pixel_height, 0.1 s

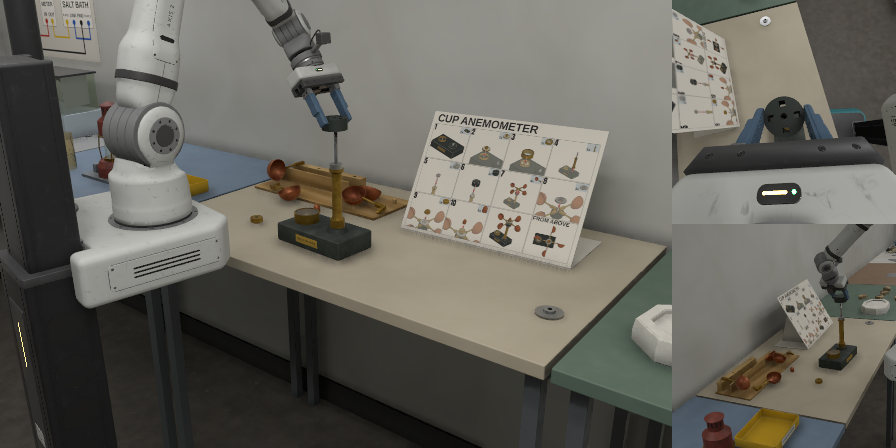R -9 296 1464, 41 79 -46, -75 0 -66, 55. Base. Camera 594, -1 34 94, 100 2 0

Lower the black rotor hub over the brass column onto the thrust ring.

R334120295500500500490 B500500500
